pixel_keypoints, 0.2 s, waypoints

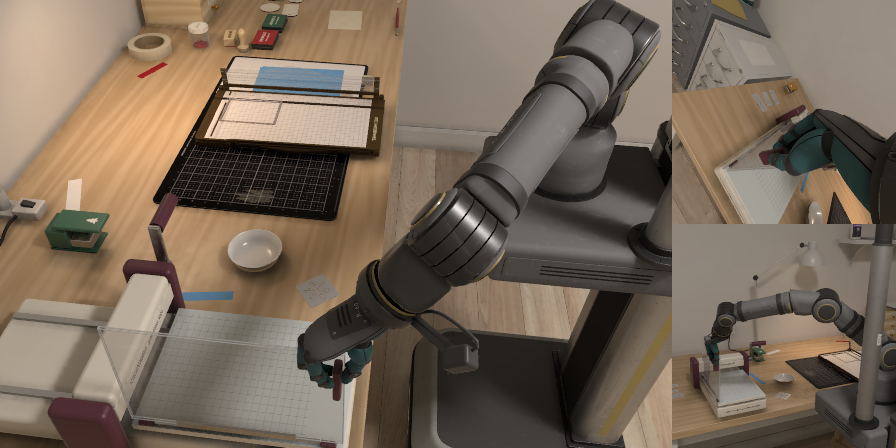R 0 156 623, 2 65 76, -99 13 -8, 4, tips 14 30 104, 16 48 106, 3 45 105. Camera 770, 0 -73 -68

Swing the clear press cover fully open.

R493681457505765465486771464t500512495i500487495m500498499
